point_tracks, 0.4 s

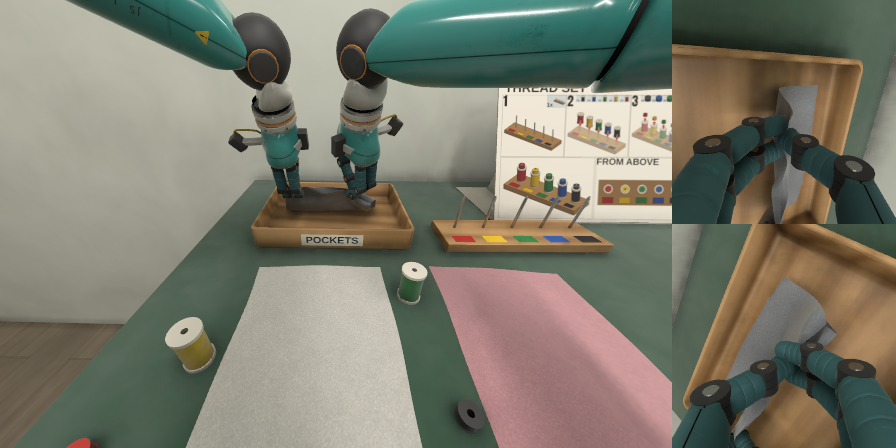R 34 -76 458, -1 52 85, 51 74 -44, 0, tips 0 -1 142, 12 1 143, -12 7 146. L -85 -75 461, 2 53 85, 0 -85 53, 0, tips 0 3 146, 12 -5 147, -12 -5 147. Base. Head 3 32. Camera 259, 0 -85 -53
0: (357.1, 135.5, 0.356)
1: (348.9, 182.5, 0.463)
2: (354.2, 189.0, 0.454)
3: (0.000, -0.001, 0.142)
4: (0.012, 0.001, 0.143)
5: (-0.012, 0.007, 0.146)
10: (280.5, 137.0, 0.360)
11: (294.3, 183.2, 0.467)
12: (293.3, 190.6, 0.456)
13: (0.000, 0.003, 0.146)
14: (0.012, -0.005, 0.147)
15: (-0.012, -0.005, 0.147)
base: (0.000, 0.000, 0.000)
head: (0.054, 0.560)

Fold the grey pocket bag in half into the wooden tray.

0: (358.1, 148.5, 0.350)
1: (349.6, 193.1, 0.457)
2: (354.8, 199.9, 0.448)
3: (0.000, 0.014, 0.132)
4: (0.012, -0.009, 0.138)
5: (-0.012, -0.011, 0.137)
10: (280.5, 149.7, 0.354)
11: (294.4, 193.5, 0.461)
12: (293.4, 201.3, 0.450)
13: (0.000, -0.022, 0.130)
14: (0.012, 0.016, 0.135)
15: (-0.012, 0.017, 0.136)
